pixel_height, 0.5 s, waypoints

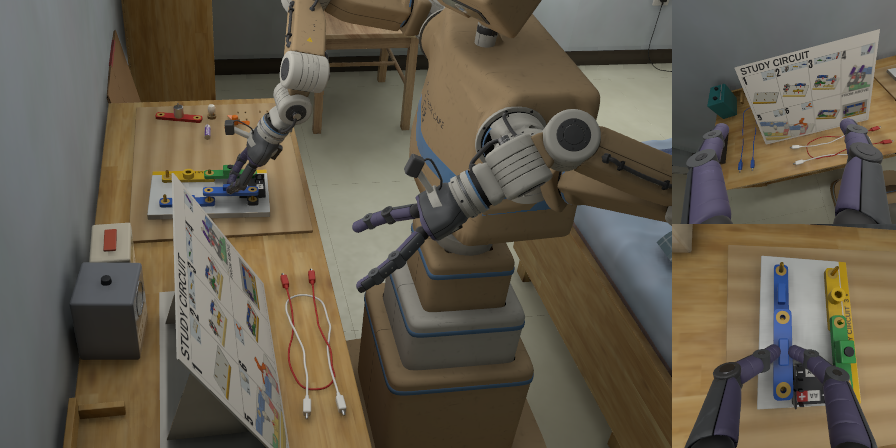R -162 945 1364, -51 86 3, -7 -8 99, 7, tips 0 -12 146, 0 12 147. L 76 690 847, -81 58 -8, -1 12 99, 126, tips 0 75 146, 0 -74 147. Base. Camera 1016, 3 60 80, 100 -5 0

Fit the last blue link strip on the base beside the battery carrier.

R231189058500500500493t500513495i500475487 L363251327500500500500 B500500500
